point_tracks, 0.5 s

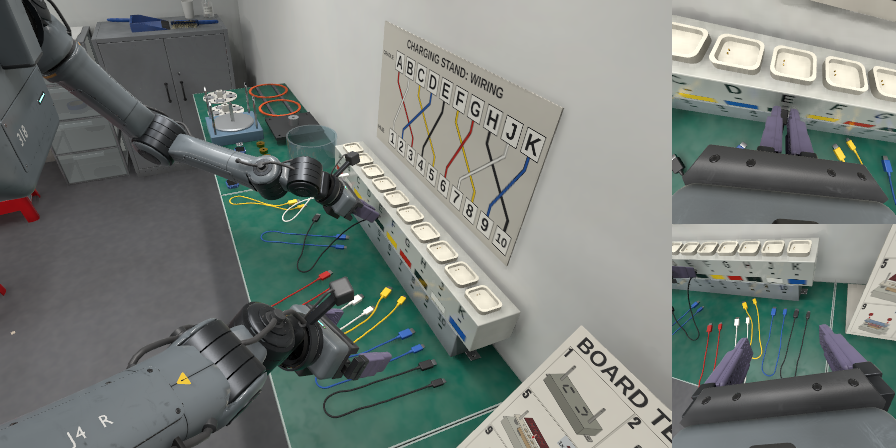R 31 172 622, 58 20 79, 65 47 -60, 94. L 82 -25 993, 71 35 62, 35 58 -73, 12. Base. Camera 713, 1 -79 -61
0: (304.5, 339.5, 0.527)
1: (330.9, 314.9, 0.656)
2: (382.7, 363.3, 0.588)
10: (333.6, 192.8, 0.919)
11: (371.8, 216.3, 0.981)
12: (366.4, 208.9, 1.005)
base: (0.000, 0.000, 0.000)

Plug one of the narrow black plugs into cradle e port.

0: (306.0, 339.1, 0.527)
1: (332.1, 314.5, 0.655)
2: (384.1, 362.8, 0.588)
10: (339.2, 191.0, 0.922)
11: (376.2, 212.9, 0.988)
12: (372.7, 208.3, 1.003)
